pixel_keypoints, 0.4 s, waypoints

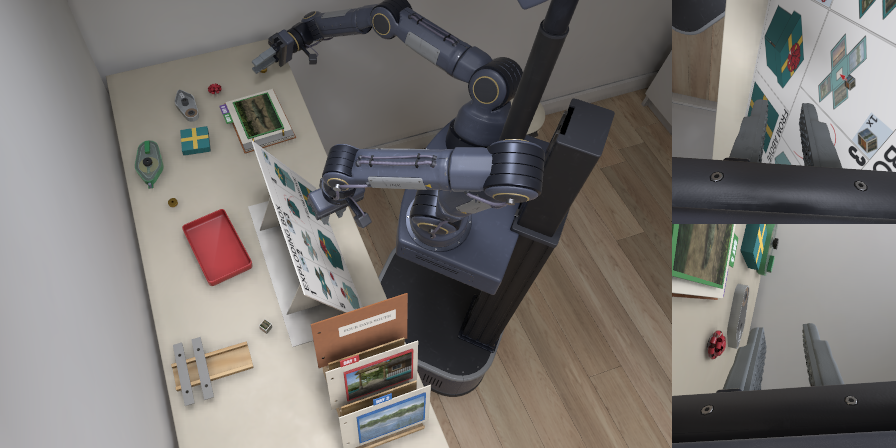R -233 -467 1805, -75 60 -26, 12 -27 -96, 30. L -9 -20 1357, -10 39 92, -87 41 -27, 26. Base. Camera 1394, 0 -52 -85

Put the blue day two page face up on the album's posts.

R452231500421269500421256500 L515512423505563424518538430 B500500500
